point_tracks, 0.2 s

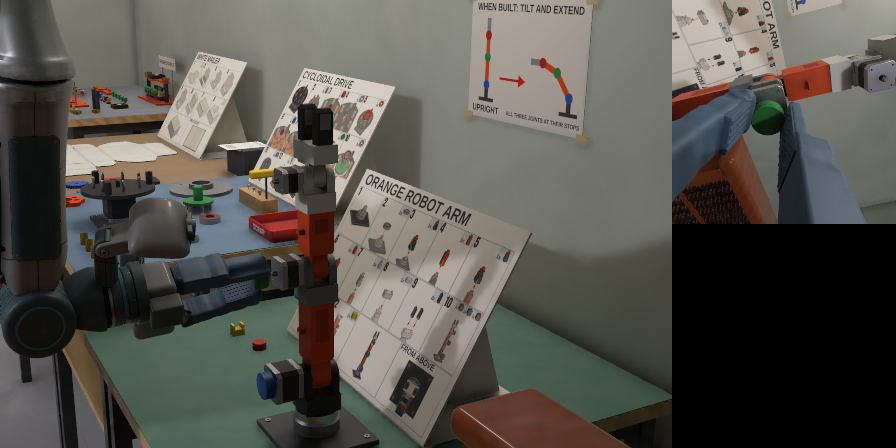R -93 53 1010, 91 -17 38, 16 -71 -69, 26. Base. Camera 567, 0 -96 -27
0: (154.3, 288.4, 0.964)
1: (253.7, 281.1, 1.025)
2: (257.3, 254.8, 0.994)
base: (0.000, 0.000, 0.000)

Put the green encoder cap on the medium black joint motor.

0: (160.0, 286.9, 0.969)
1: (259.6, 271.6, 1.021)
2: (261.1, 260.3, 1.007)
